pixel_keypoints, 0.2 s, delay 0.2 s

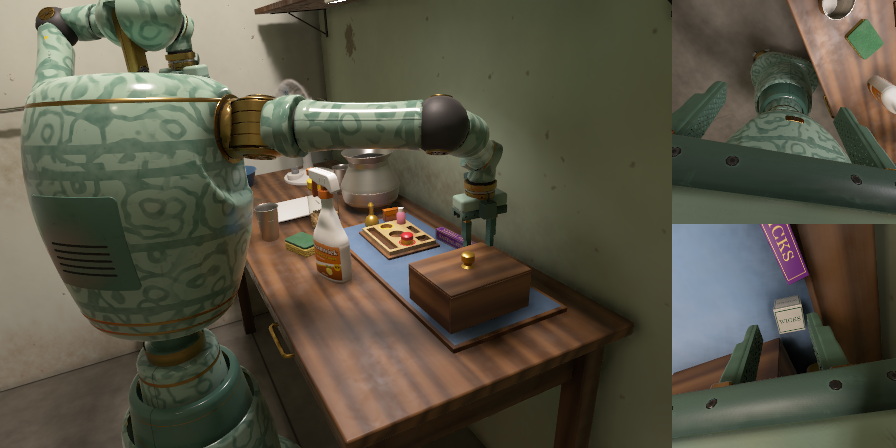R 331 43 1070, 9 91 39, 96 -18 19, 47. L -358 -268 1156, 9 92 39, 95 4 -32, 110. Base. Camera 560, -9 -92 -39

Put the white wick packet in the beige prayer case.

R645456496630532496656524496 L347265500
